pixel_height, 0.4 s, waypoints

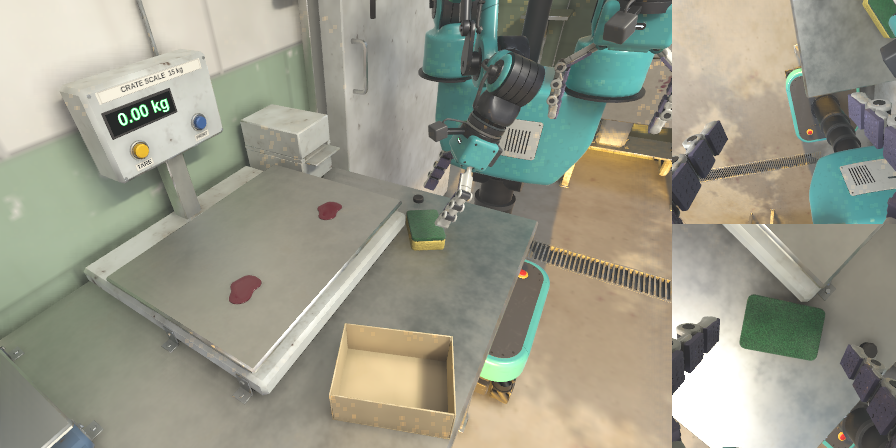R 162 440 618, -41 91 1, 2 0 100, 116. L 377 256 548, 0 100 0, -84 0 55, 116. Camera 514, -4 61 79, 100 6 0

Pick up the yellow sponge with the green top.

R432223029500500500496 L599123258
